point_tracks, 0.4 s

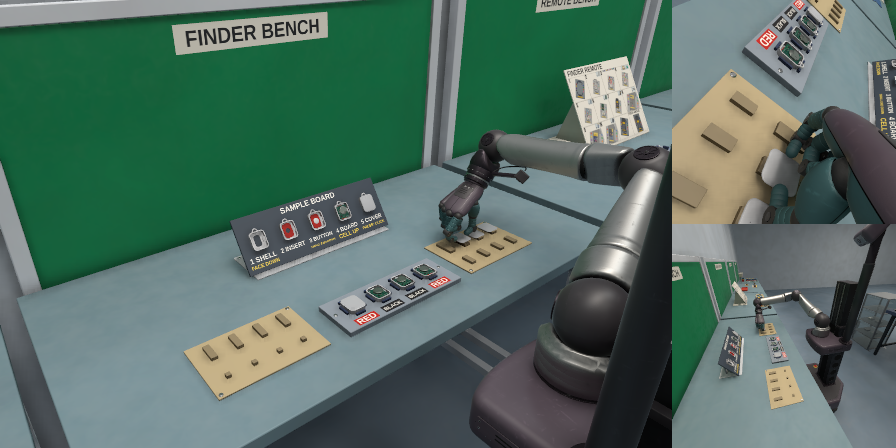R 297 38 1263, 1 89 46, -79 29 -54, 17, tips 17 24 106, 17 68 107, 6 44 70, -10 41 62, -21 39 57. Base. Camera 625, -1 -89 -46
0: (463.5, 193.2, 1.208)
1: (463.6, 236.4, 1.273)
2: (453.3, 241.1, 1.253)
3: (0.017, 0.024, 0.106)
4: (0.017, 0.068, 0.107)
5: (0.006, 0.044, 0.070)
6: (-0.010, 0.041, 0.062)
7: (-0.021, 0.039, 0.057)
base: (0.000, 0.000, 0.000)

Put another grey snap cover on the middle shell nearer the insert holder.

0: (446.5, 188.9, 1.141)
1: (446.9, 235.0, 1.206)
2: (437.0, 239.4, 1.188)
3: (0.017, 0.026, 0.105)
4: (0.017, 0.064, 0.107)
5: (0.006, 0.044, 0.066)
6: (-0.010, 0.040, 0.058)
7: (-0.021, 0.039, 0.053)
